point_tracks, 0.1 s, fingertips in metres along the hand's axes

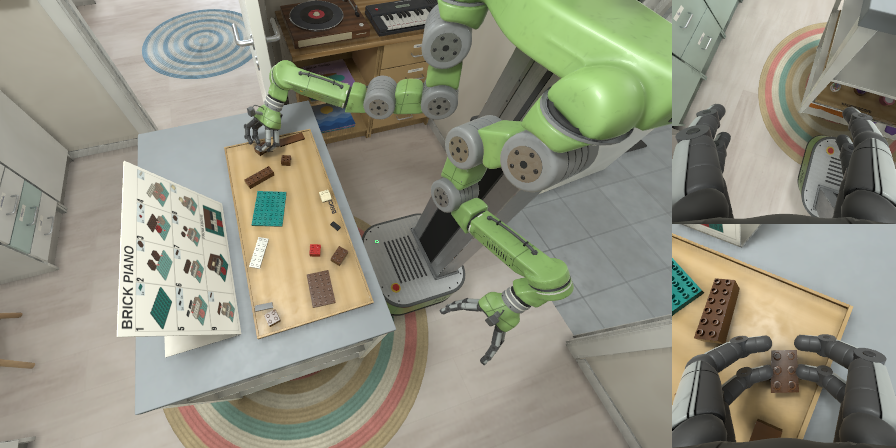R -275 -266 1051, -46 76 45, -71 -62 33, 21, tips 18 -19 130, 18 18 130, -18 21 131, -18 -21 131. L 350 289 807, -46 67 58, -55 -73 41, 126, tips 18 74 147, 18 -74 147, -18 -74 147, -18 74 147. Base. Camera 835, 1 -48 -88
0: (268.3, 114.7, 0.997)
1: (259.7, 149.8, 1.045)
2: (252.4, 143.5, 1.058)
3 thumb: (0.018, -0.019, 0.130)
4 index: (0.018, 0.018, 0.130)
5 middle: (-0.018, 0.021, 0.131)
6 ring: (-0.018, -0.021, 0.131)
10: (500.6, 308.1, 0.737)
11: (446.7, 307.7, 0.837)
12: (486.3, 355.7, 0.777)
13 thumb: (0.018, 0.074, 0.147)
14 index: (0.018, -0.074, 0.147)
15 middle: (-0.018, -0.074, 0.147)
16 ring: (-0.018, 0.074, 0.147)
base: (0.000, 0.000, 0.000)

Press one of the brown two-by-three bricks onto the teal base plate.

0: (268.4, 114.5, 0.995)
1: (257.9, 148.0, 1.047)
2: (254.3, 144.9, 1.053)
3 thumb: (0.018, -0.010, 0.124)
4 index: (0.018, 0.001, 0.120)
5 middle: (-0.018, 0.001, 0.119)
6 ring: (-0.018, -0.001, 0.119)
10: (500.5, 308.0, 0.737)
11: (446.6, 307.7, 0.837)
12: (486.2, 355.6, 0.777)
